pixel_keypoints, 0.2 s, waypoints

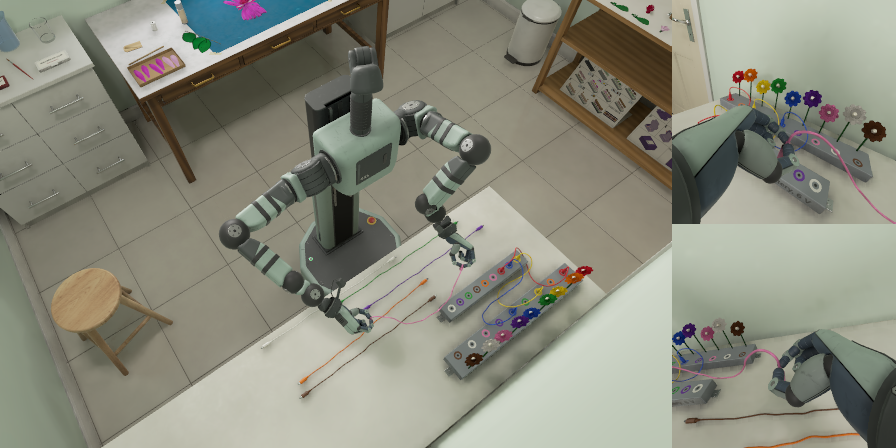R 111 296 1443, 85 5 52, 25 83 -50, 0, tips 15 30 91, 16 45 92, 5 37 56, -9 36 49. L 411 143 1527, -6 100 0, -100 -6 6, 0, tips 14 -31 90, 16 -45 92, 6 -37 56, -9 -36 50. Base. Camera 1570, -3 -50 -86

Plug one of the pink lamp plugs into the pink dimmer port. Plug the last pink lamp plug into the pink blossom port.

R502645500t501504498i501496498m500500500r500500500 L627509500t500496498i501503498m500500500r500500500 B500500500
